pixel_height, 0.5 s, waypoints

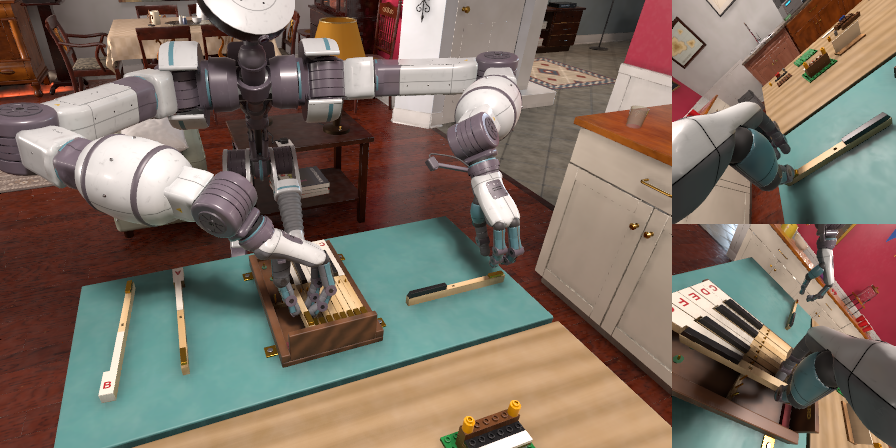R -54 586 634, 6 98 -20, 96 -1 26, 10, tips 20 41 155, 31 71 155, 5 73 155. L 337 565 772, 12 99 -4, -33 8 94, 20, tips 21 -38 153, 30 -79 155, 6 -78 154. Base. Camera 651, 1 54 84, 100 -1 0

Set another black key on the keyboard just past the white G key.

R293294092498499498513t501494498i499508499m501507500 L482262065502500501501t500500500i500500500m500499500 B500500500
